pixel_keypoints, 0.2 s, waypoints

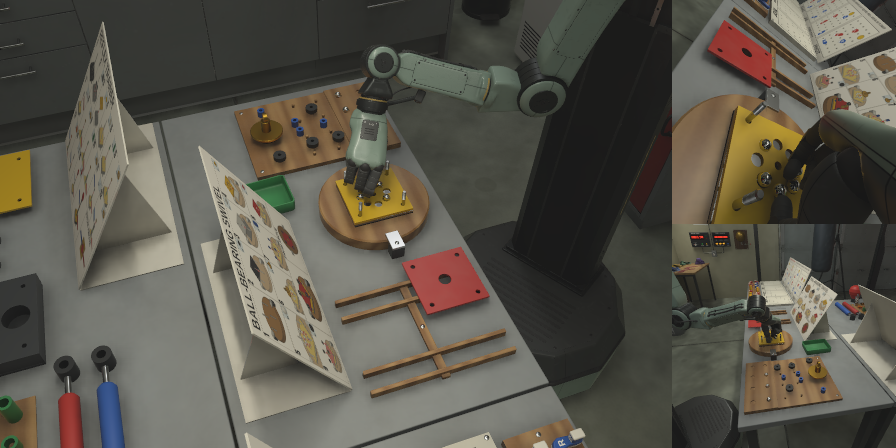R 66 -85 1456, -12 65 75, -12 74 -66, 10, tips 22 36 128, 23 77 131, 8 53 88, -13 49 79. Base. Camera 1071, -2 -66 -75

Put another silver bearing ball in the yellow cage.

R538370490530422492528440489t500499500i500500500m500500501r500500501 B500500500
